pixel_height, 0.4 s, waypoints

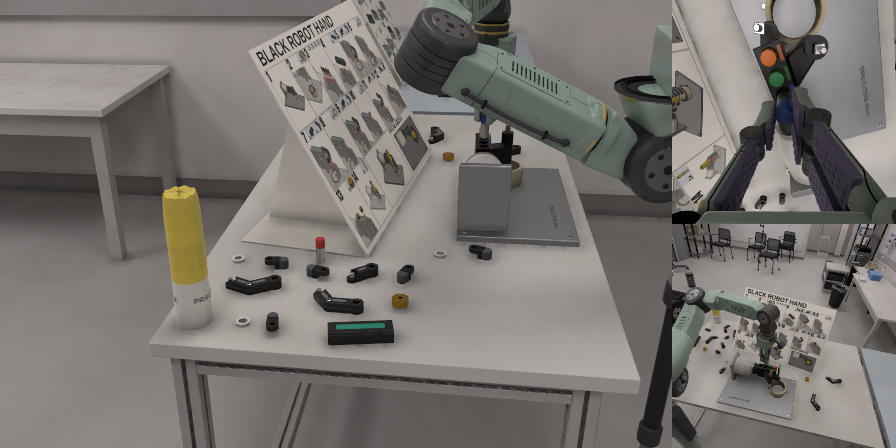R 277 423 1387, 0 100 0, 88 1 -48, 14. Base. Camera 609, -1 43 90, 100 2 0

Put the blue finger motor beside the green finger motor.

R484126156500500500486
